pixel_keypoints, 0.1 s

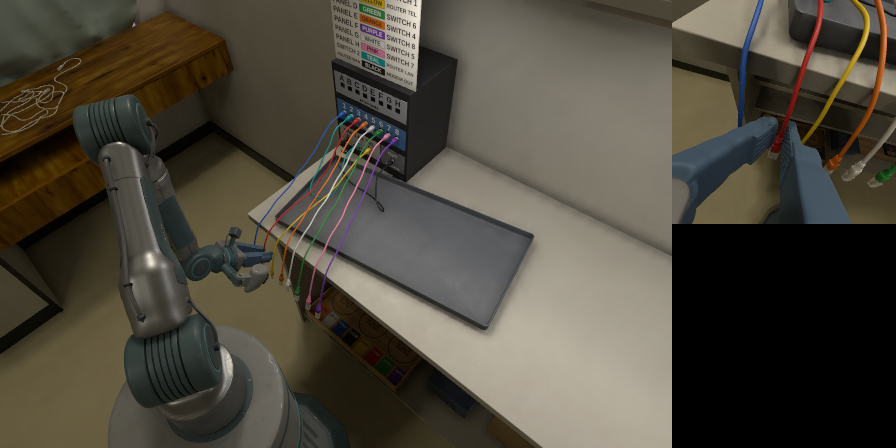R -199 91 1232, 59 1 81, 69 51 -51, 10. Base. Camera 1681, -9 -63 -77

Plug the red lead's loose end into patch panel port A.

R395541481426535480430540484
